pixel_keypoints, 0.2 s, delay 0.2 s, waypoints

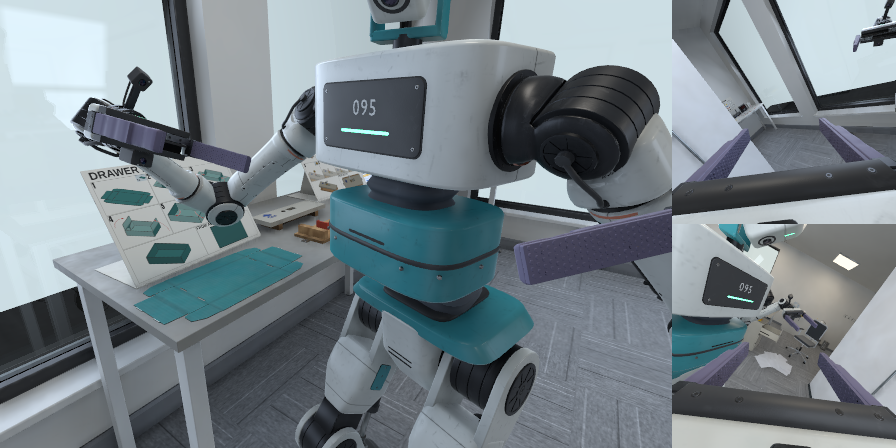R -172 -92 461, 84 29 -47, -48 -4 -88, 128. L 133 21 147, -97 19 -13, -13 2 99, 128. Base. Camera 415, 0 -95 -32

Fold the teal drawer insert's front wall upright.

R314369501408409501315372501 L925493500 B500500450
